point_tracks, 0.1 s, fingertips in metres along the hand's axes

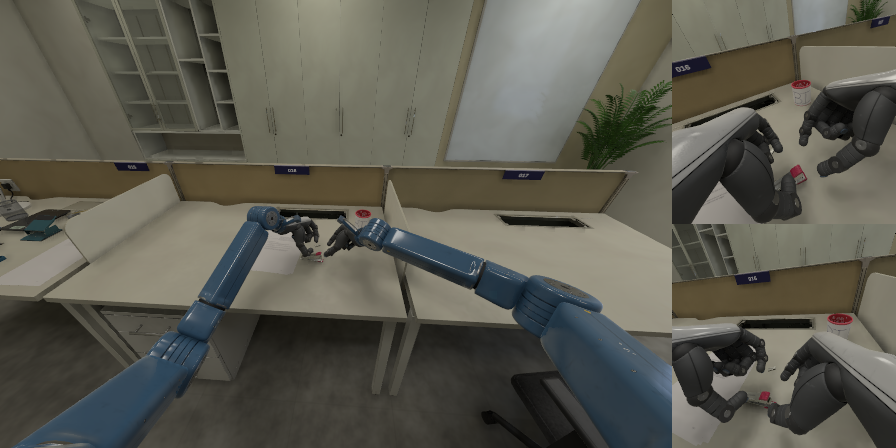R -28 98 930, -64 59 49, 16 -53 84, 28, tips 21 32 177, 22 100 178, 9 61 106, -14 57 94, -30 55 85. L -90 99 944, 42 79 44, -24 56 -79, 28, tips 24 -33 154, 24 -101 156, 9 -62 105, -14 -57 94, -30 -55 84. Camera 655, 0 -85 -53
0: (347.6, 230.3, 0.871)
1: (327.1, 250.4, 0.910)
2: (329.2, 243.3, 0.950)
3 thumb: (0.021, 0.032, 0.177)
4 index: (0.022, 0.100, 0.178)
5 middle: (0.009, 0.061, 0.106)
6 ring: (-0.014, 0.057, 0.094)
7 little: (-0.030, 0.055, 0.085)
10: (299.6, 224.0, 0.891)
11: (311.7, 250.3, 0.925)
12: (315.3, 243.0, 0.963)
13 thumb: (0.024, -0.033, 0.154)
14 index: (0.024, -0.101, 0.156)
15 middle: (0.009, -0.062, 0.105)
16 ring: (-0.014, -0.057, 0.094)
17 little: (-0.030, -0.055, 0.084)

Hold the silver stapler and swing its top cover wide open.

0: (344.3, 234.1, 0.883)
1: (324.2, 253.5, 0.923)
2: (326.5, 246.3, 0.963)
4 index: (0.022, 0.101, 0.178)
5 middle: (0.009, 0.062, 0.105)
10: (299.3, 225.3, 0.897)
11: (312.7, 251.2, 0.926)
12: (315.6, 244.2, 0.966)
13 thumb: (0.024, -0.032, 0.154)
15 middle: (0.008, -0.062, 0.105)
